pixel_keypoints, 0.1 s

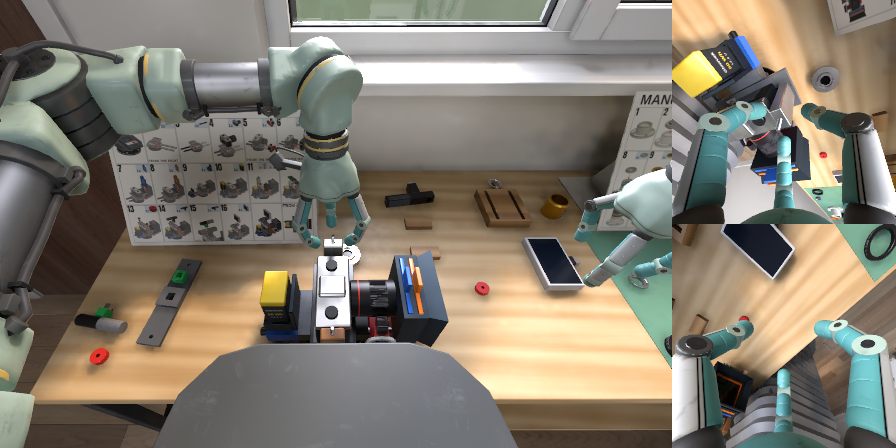R 394 52 450, 0 66 75, 18 74 -65, 78, tips 0 -47 147, 41 23 147, -41 24 146. L -7 15 520, 4 77 63, -5 -63 77, 46, tips 0 31 147, 27 -16 147, -27 -16 147. Base. Head -1 49. Camera 566, 0 -65 -76

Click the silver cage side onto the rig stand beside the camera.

R835463500743512503796598497i501500500m500500501 L495427458496490485496536498t500500500i500500500m500500500 B500500500
